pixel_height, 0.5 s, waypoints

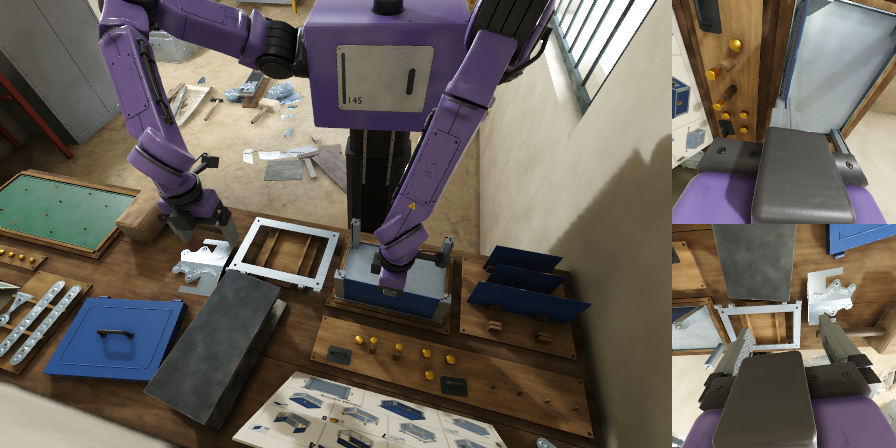R -288 523 392, 0 100 0, -99 0 14, 94. L 93 653 327, 0 100 0, 27 0 96, 1. Base. Camera 765, -3 78 62, 100 4 0

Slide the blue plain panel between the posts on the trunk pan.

R209235241 L389289110500500500534 B500500500
